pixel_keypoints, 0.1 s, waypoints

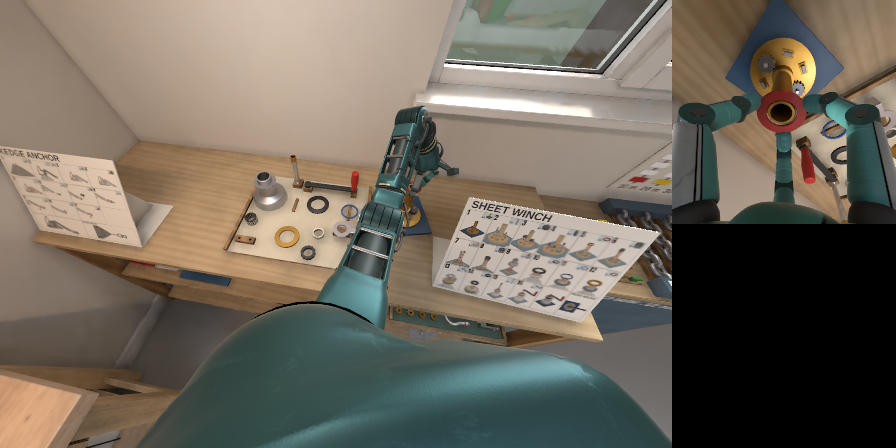R 249 -126 731, 1 56 83, -97 21 -14, 48, tips 0 -37 152, 27 16 152, -25 14 152. Base. Camera 704, 0 -56 -83

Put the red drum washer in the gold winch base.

R585401516581442512566446514t500509498i492493497m508495497 B500500500
